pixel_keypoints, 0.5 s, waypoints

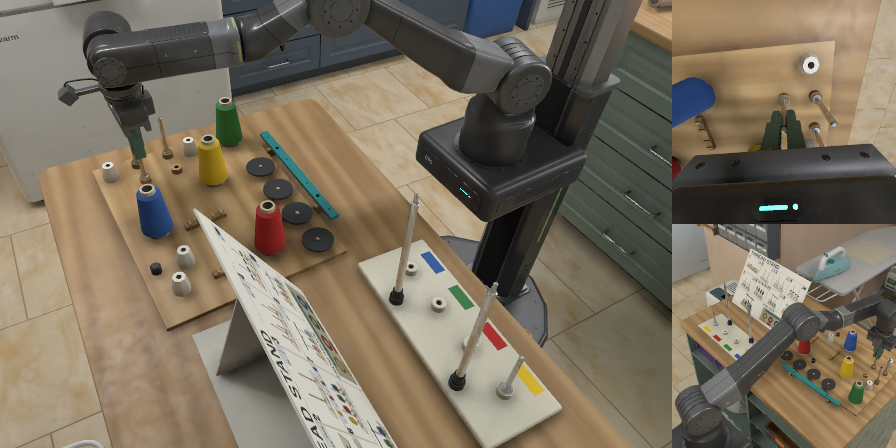R -377 -141 1061, -4 70 72, -52 -62 58, 7. Base. Camera 764, 4 -70 -72

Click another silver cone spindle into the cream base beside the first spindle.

R295267444312359450309351447 B500500500
